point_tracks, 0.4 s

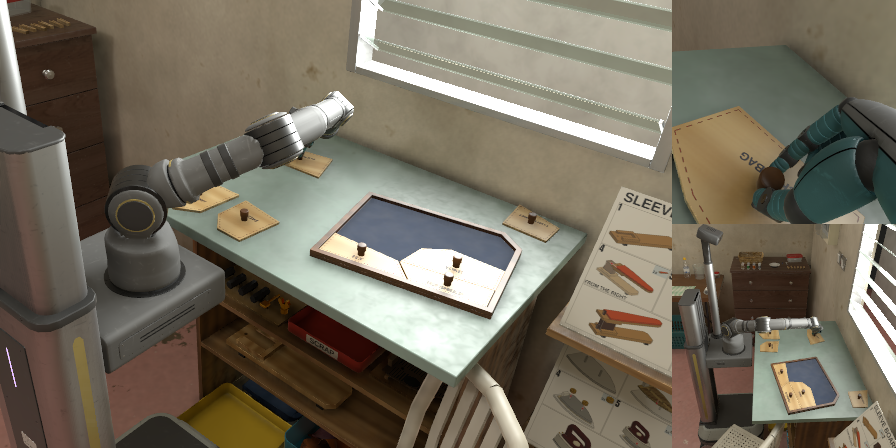R -87 -180 1625, -49 71 51, 15 -51 85, 6, tips 13 26 104, 13 52 105, 5 37 61. Base. Camera 1588, 8 -85 -52
0: (323.4, 112.4, 1.564)
1: (299.2, 152.8, 1.614)
2: (301.3, 148.4, 1.636)
3: (0.013, 0.026, 0.104)
4: (0.013, 0.052, 0.105)
5: (0.005, 0.037, 0.061)
base: (0.000, 0.000, 0.000)

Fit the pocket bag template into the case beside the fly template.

0: (327.1, 98.9, 1.523)
1: (302.6, 139.0, 1.582)
2: (305.3, 136.0, 1.599)
3: (0.014, 0.034, 0.102)
4: (0.015, 0.044, 0.103)
5: (0.005, 0.037, 0.057)
